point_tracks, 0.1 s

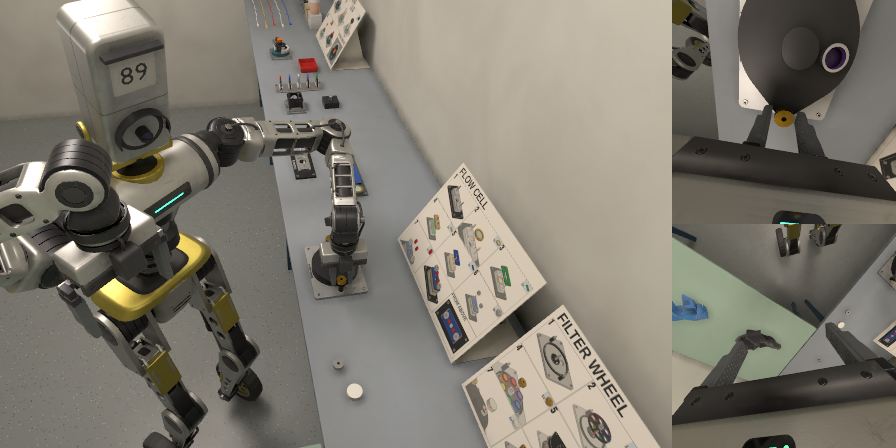R -281 100 643, -3 73 68, 55 -56 62, 110. L 14 142 1214, -4 73 68, 99 -9 14, 33. Base. Camera 1833, 3 -73 -68
0: (103.1, 233.7, 0.561)
1: (88.4, 329.5, 0.603)
2: (166.4, 267.0, 0.684)
10: (342.7, 245.6, 1.132)
11: (350.5, 276.9, 1.218)
12: (330.5, 279.0, 1.210)
base: (0.000, 0.000, 0.000)

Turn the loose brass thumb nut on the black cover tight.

10: (342.5, 245.5, 1.132)
11: (348.6, 273.7, 1.225)
12: (332.0, 282.3, 1.202)
